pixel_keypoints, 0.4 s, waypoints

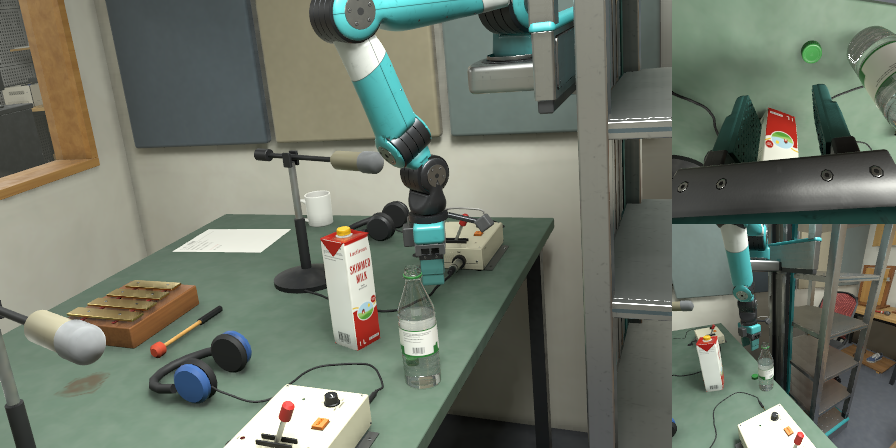R 179 89 1378, 12 95 29, -14 30 -94, 48. Camera 653, -13 -95 -28

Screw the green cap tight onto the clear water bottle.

R590542496586626494607643498
